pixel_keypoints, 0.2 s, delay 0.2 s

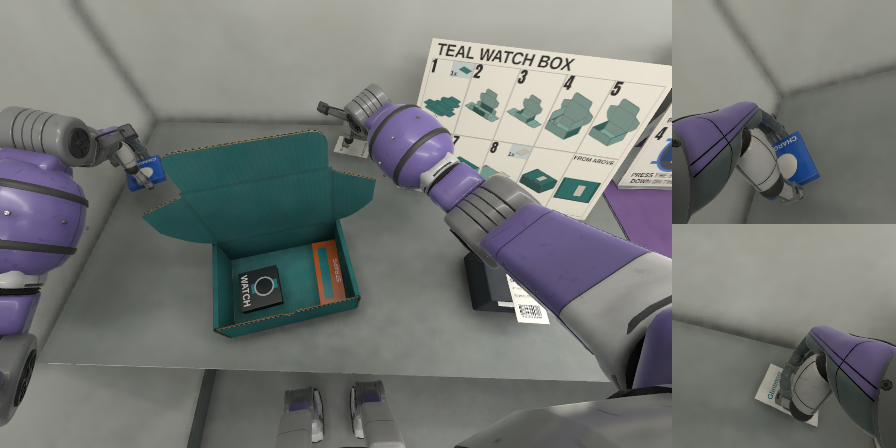R 27 -216 723, -24 43 87, 27 -83 48, 0, tips 18 40 106, 19 50 107, 7 44 64, -10 41 57. L -405 -115 585, 6 44 90, 48 77 -41, 65, tips 14 -6 124, 24 -86 125, 7 -86 125, -10 -43 56. Base. Head -6 60. Camera 1389, 0 -50 -87

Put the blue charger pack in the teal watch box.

R524319497t501508496i502493496m500500499r500501499 L247332451299424460300385457t502482499i499509500m499509499r500500500
